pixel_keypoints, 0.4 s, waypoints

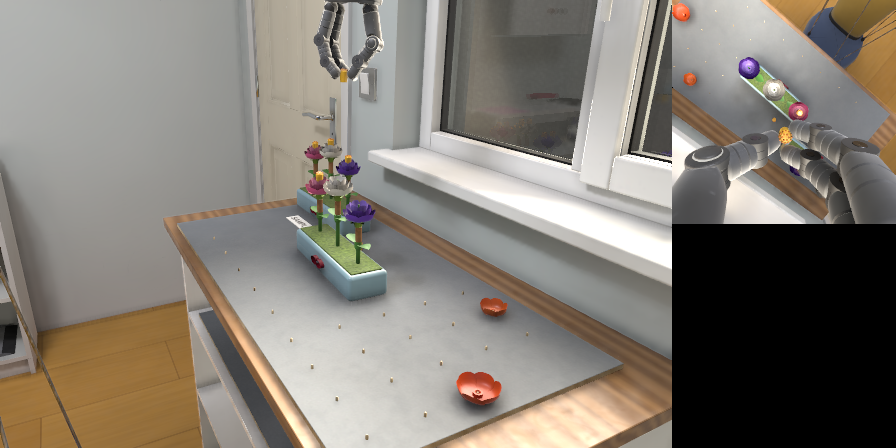R 20 -296 1002, -10 96 25, -88 -20 42, 3, tips 0 -15 176, 15 15 179, -15 7 177. Base. Camera 469, 0 -94 -35

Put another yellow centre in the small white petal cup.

R508234476507336476498335471t500504499i500493498m500500500 B500500500
